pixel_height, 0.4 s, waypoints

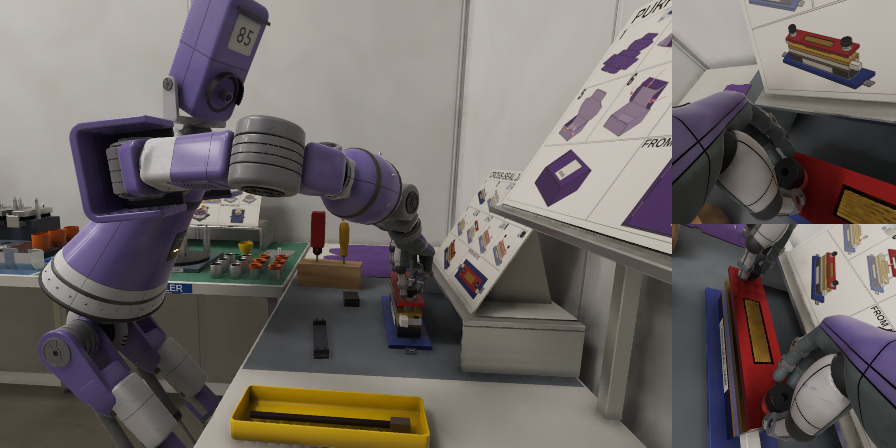R 163 267 823, 0 100 -1, 62 1 78, 33, tips 15 23 125, 24 70 125, 6 71 126, -10 40 65. L 176 267 1021, 1 100 0, -69 0 -73, 34, tips 15 -22 124, 24 -71 126, 6 -71 125, -10 -40 66. Base. Camera 382, 0 16 99, 100 -2 0

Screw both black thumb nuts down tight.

R409287115500418500499t500502500i500498500m500498500r500500500 L400264114500418501499t500499500i500502499m500501500r500500499 B500500500
